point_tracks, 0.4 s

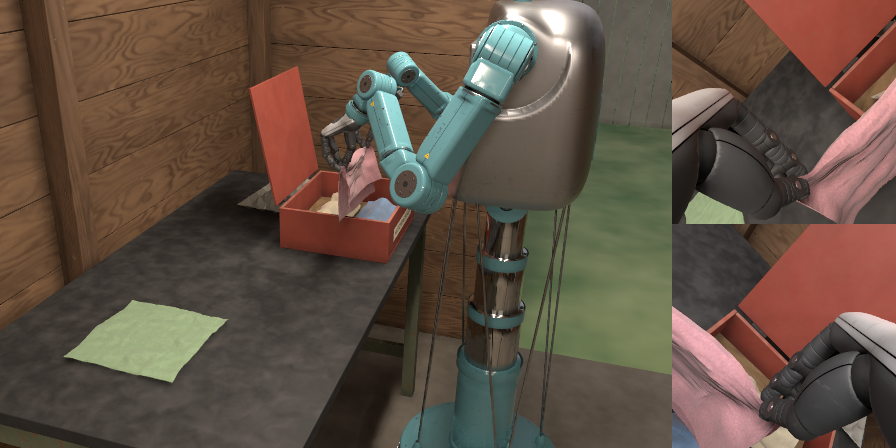R 72 -215 1838, 4 92 39, -97 -6 24, 0, tips 16 37 124, 22 47 125, 4 45 124. L 7 -141 1659, 3 93 37, 92 12 -37, 0, tips 16 -35 124, 21 -46 124, 5 -43 124. Base. Camera 1618, 1 -92 -39
0: (361.1, 97.8, 1.792)
1: (365.7, 142.5, 1.836)
2: (358.4, 142.2, 1.840)
3: (0.016, 0.037, 0.124)
4: (0.022, 0.047, 0.125)
5: (0.004, 0.045, 0.124)
10: (336.4, 115.5, 1.614)
11: (341.8, 164.9, 1.655)
12: (334.1, 164.1, 1.663)
13: (0.016, -0.035, 0.124)
14: (0.021, -0.046, 0.124)
15: (0.005, -0.043, 0.124)
base: (0.000, 0.000, 0.000)

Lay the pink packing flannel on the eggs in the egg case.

0: (361.0, 97.8, 1.791)
1: (365.6, 142.4, 1.835)
2: (358.3, 142.2, 1.840)
3: (0.019, 0.068, 0.108)
4: (0.018, 0.026, 0.112)
5: (0.005, 0.036, 0.118)
10: (336.2, 115.4, 1.614)
11: (341.6, 164.8, 1.655)
12: (333.9, 164.1, 1.662)
13: (0.019, -0.066, 0.110)
14: (0.018, -0.026, 0.113)
15: (0.005, -0.035, 0.119)
base: (-0.016, -0.108, 0.013)
